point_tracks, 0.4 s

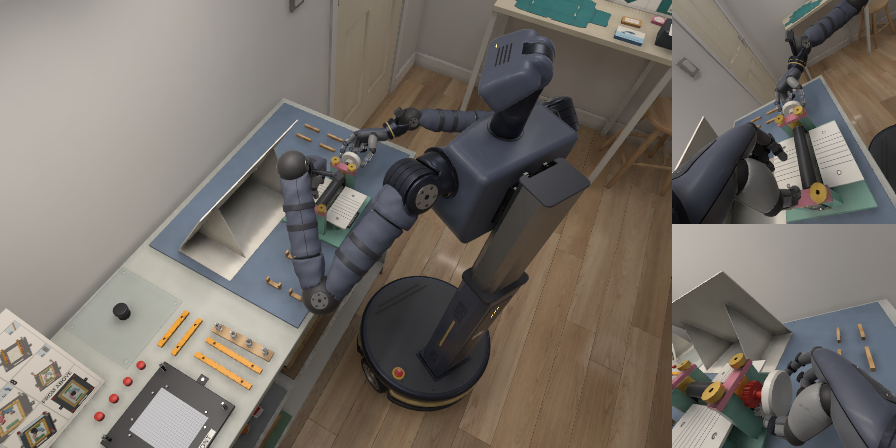R 57 -206 1490, -44 90 -3, -87 -42 26, 37, tips 17 14 124, 16 87 125, 6 45 63, -10 43 56, -22 42 51. L -48 -101 1282, 4 57 82, -28 79 -54, 22, tips 15 -21 125, 15 -73 126, 6 -43 74, -10 -40 66, -22 -39 60. Base. Camera 1194, 4 -57 -82
0: (369.4, 125.2, 1.494)
1: (360.7, 162.0, 1.483)
2: (345.1, 155.1, 1.497)
3: (0.017, 0.014, 0.124)
4: (0.016, 0.087, 0.125)
5: (0.006, 0.045, 0.063)
6: (-0.010, 0.043, 0.056)
7: (-0.022, 0.042, 0.051)
10: (314.3, 156.2, 1.184)
11: (315.4, 192.2, 1.270)
12: (319.9, 180.6, 1.293)
13: (0.015, -0.021, 0.125)
14: (0.015, -0.073, 0.126)
15: (0.006, -0.043, 0.074)
16: (-0.010, -0.040, 0.066)
17: (-0.022, -0.039, 0.060)
base: (0.000, 0.000, 0.000)

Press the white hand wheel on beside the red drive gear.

0: (369.7, 124.9, 1.494)
1: (358.9, 160.7, 1.484)
2: (347.5, 155.7, 1.495)
3: (0.020, 0.056, 0.110)
4: (0.020, 0.036, 0.109)
5: (0.006, 0.044, 0.063)
6: (-0.010, 0.042, 0.057)
7: (-0.021, 0.041, 0.051)
10: (311.4, 173.6, 1.214)
11: (309.2, 207.4, 1.301)
12: (314.5, 196.4, 1.324)
15: (0.006, -0.044, 0.073)
17: (-0.021, -0.039, 0.060)
base: (0.000, 0.000, -0.001)
